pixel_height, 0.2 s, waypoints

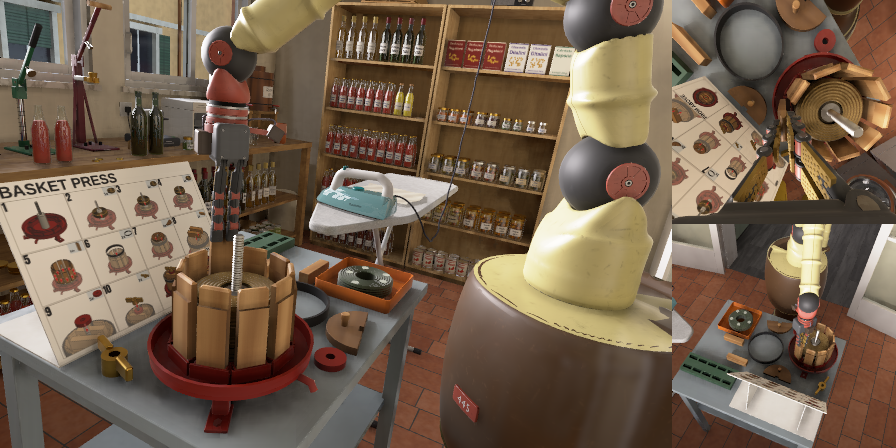R -166 242 713, 0 100 0, 45 0 -89, 8. Base. Camera 460, 3 29 96, 99 -11 0

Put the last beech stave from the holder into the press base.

R223229216500500500492 B500500500
